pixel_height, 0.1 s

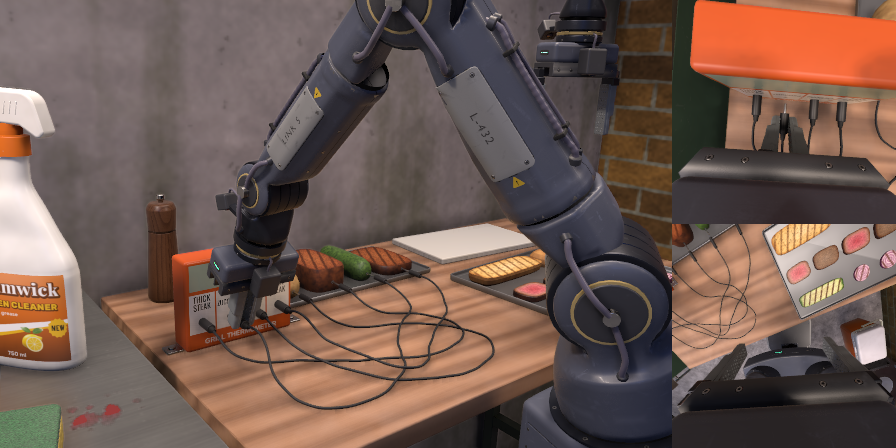R 352 86 940, 0 100 0, 95 0 30, 110. L -127 355 822, -23 92 31, 81 0 59, 12. Camera 412, 1 25 97, 100 -2 0

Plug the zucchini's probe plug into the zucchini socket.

R568126326500500500500 L240318053500500500489
